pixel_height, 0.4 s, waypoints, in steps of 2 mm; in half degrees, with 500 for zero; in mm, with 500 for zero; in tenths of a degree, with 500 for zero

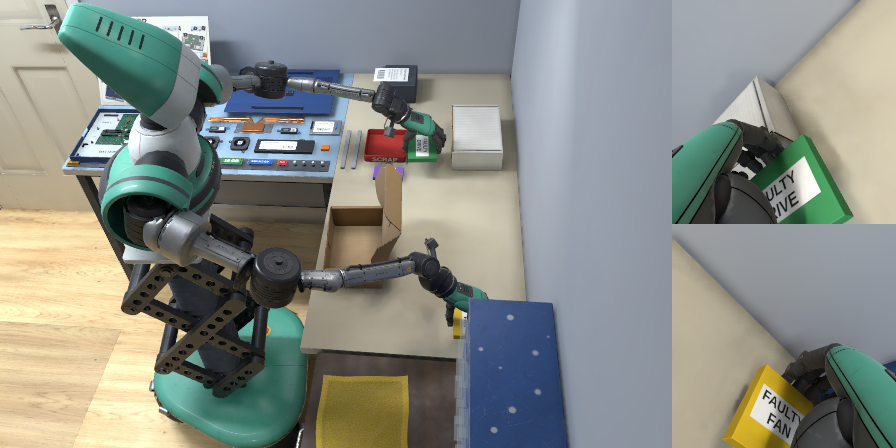R 203 1309 890, 3 99 -15, 99 -4 -9, 71, tips 15 3 124, 21 89 125, 4 89 125, -13 89 122, -28 87 109. L 146 1286 1488, 3 99 14, -100 2 9, 79, tips 15 1 124, 21 -92 125, 4 -93 125, -13 -93 121, -27 -85 110. Base. Camera 2170, -6 73 68, 100 9 0

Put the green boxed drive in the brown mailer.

R440311449500483501485t501516500i500493500m500496500r500499500 L385160452500553501486t500482501i500510501m500504500r500503500l499497499 B500500500
